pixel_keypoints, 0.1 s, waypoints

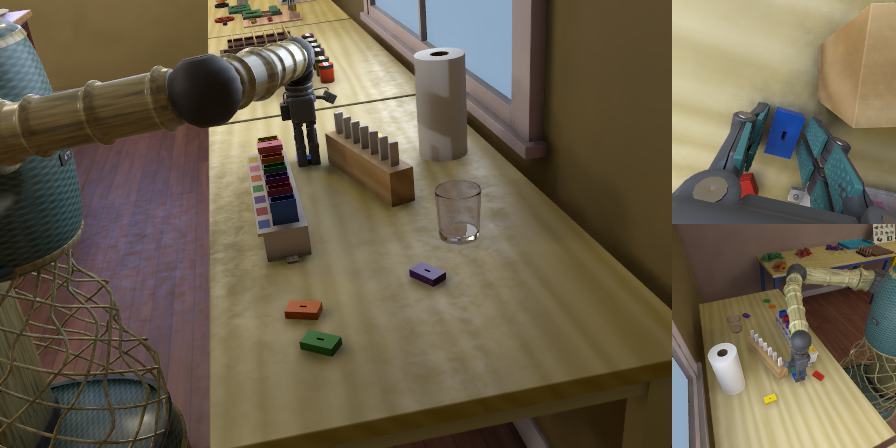R -66 -164 1642, 11 89 45, 12 43 -89, 44. Camera 604, -11 -89 -45

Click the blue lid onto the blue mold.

R465321500470390494473399505
